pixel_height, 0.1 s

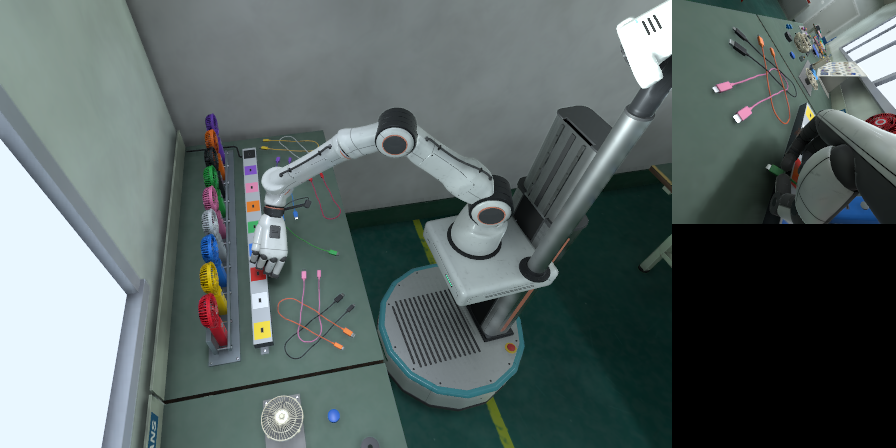R -234 1119 737, -35 93 -11, 19 -4 -98, 0, tips 24 52 154, 26 80 156, 9 62 97, -14 59 85, -31 57 77. Base. Camera 1137, -1 77 64, 100 1 0

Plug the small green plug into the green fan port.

R268269012500500500501t500502499i500499500m500500500r500500500l500500500 B500500500
